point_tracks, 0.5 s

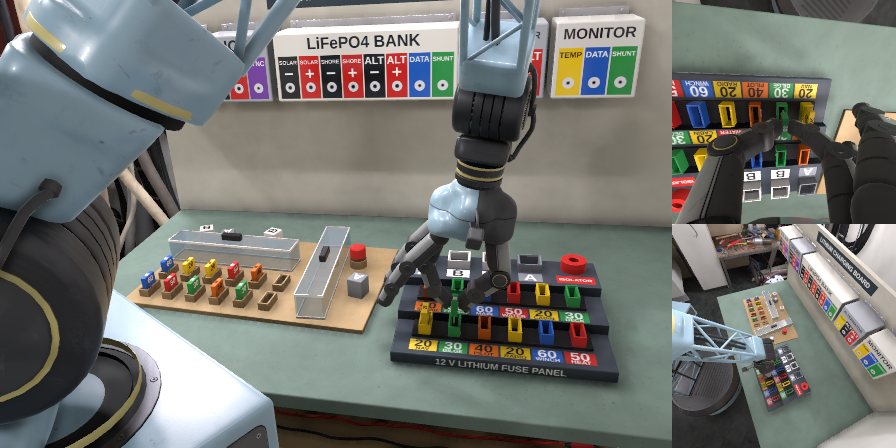R 172 102 827, -6 90 44, -97 -16 18, 1, tips 0 -12 174, 30 98 176, 0 12 177, -30 98 176. Camera 527, -6 -91 -41
0: (469.5, 219.1, 0.774)
1: (463.2, 296.1, 0.825)
2: (448.1, 293.4, 0.829)
3: (0.000, -0.012, 0.174)
4: (0.030, 0.098, 0.176)
5: (0.000, 0.012, 0.177)
6: (-0.030, 0.098, 0.176)

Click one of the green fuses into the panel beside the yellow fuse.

0: (468.7, 237.4, 0.784)
1: (462.2, 312.3, 0.835)
2: (448.2, 309.8, 0.839)
3: (0.000, 0.020, 0.155)
4: (0.030, 0.097, 0.176)
5: (0.000, -0.040, 0.138)
6: (-0.030, 0.097, 0.176)
